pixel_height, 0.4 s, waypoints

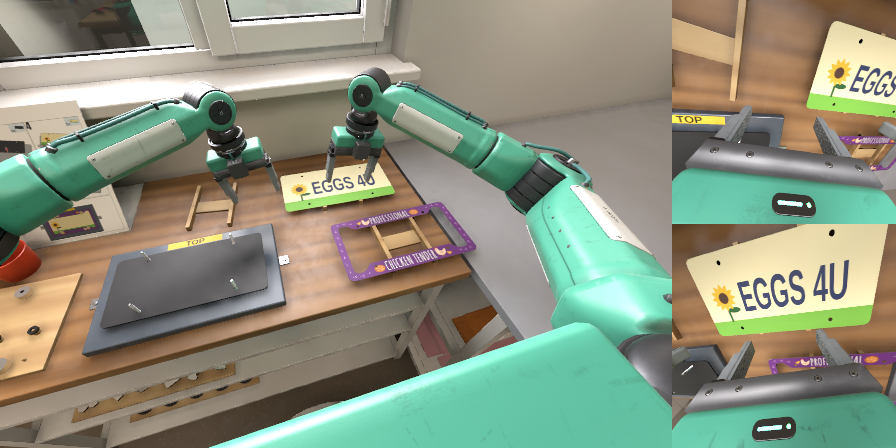R 32 430 545, -17 98 -5, 95 18 25, 92. L -191 430 486, 16 99 4, 95 -17 25, 92. Base. Head -16 48. Camera 523, 0 75 67, 100 0 0

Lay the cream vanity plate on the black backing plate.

R378160076501502500500 L295173078501501500500 B500500500 E500500
